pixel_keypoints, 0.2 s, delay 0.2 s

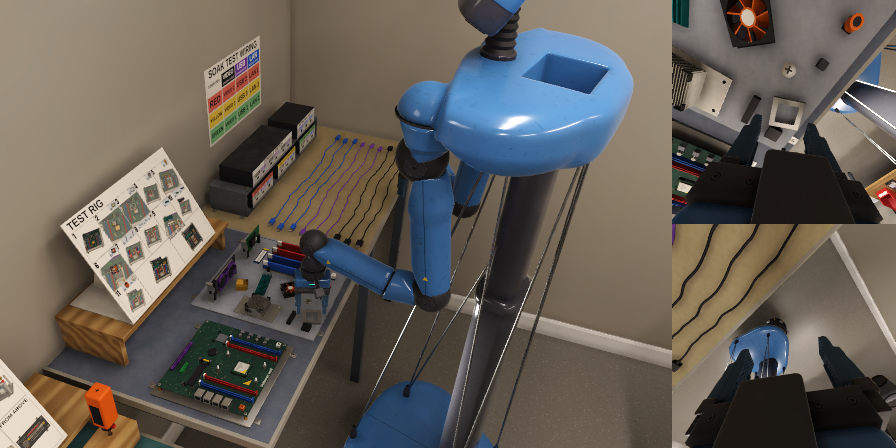R 269 -128 2080, -5 82 58, 77 -33 55, 94. L -69 233 1625, -6 82 57, 100 2 6, 61. Base. Camera 1178, 5 -82 -58

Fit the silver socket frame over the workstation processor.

R578401500 L477573503490622503461621504 B500500500
